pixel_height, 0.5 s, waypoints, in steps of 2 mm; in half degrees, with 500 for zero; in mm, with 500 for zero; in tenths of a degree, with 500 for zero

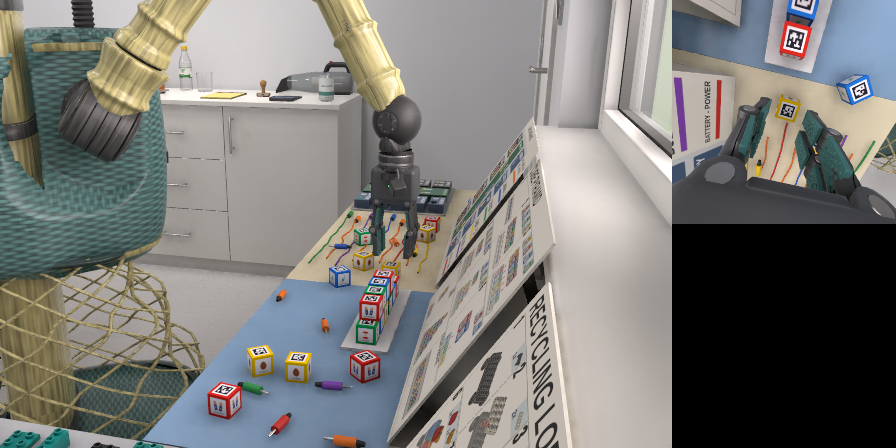R 108 403 1176, 0 100 -1, -95 0 32, 44. Base. Camera 1168, 0 29 96, 100 0 0

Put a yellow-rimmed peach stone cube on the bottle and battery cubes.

R391260366501501500500 B500500500
